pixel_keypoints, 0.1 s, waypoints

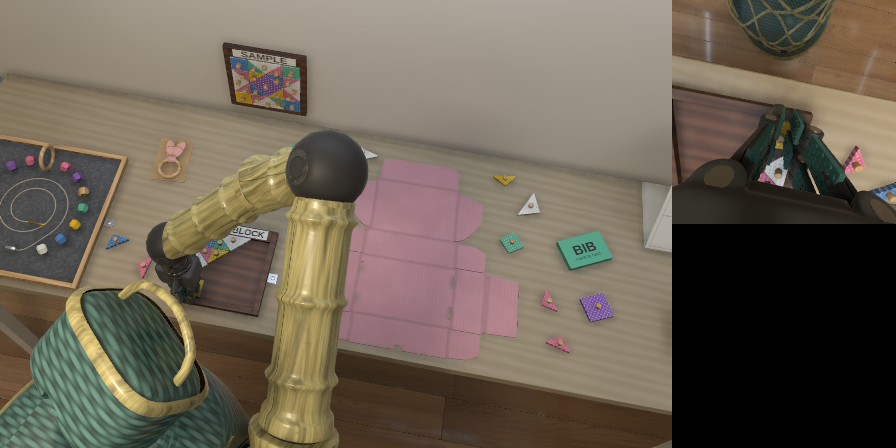R -332 150 1514, -3 48 88, -96 -25 10, 11. Base. Camera 2251, 3 -47 -88

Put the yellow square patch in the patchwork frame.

R342566500357600500346597500 B500500500
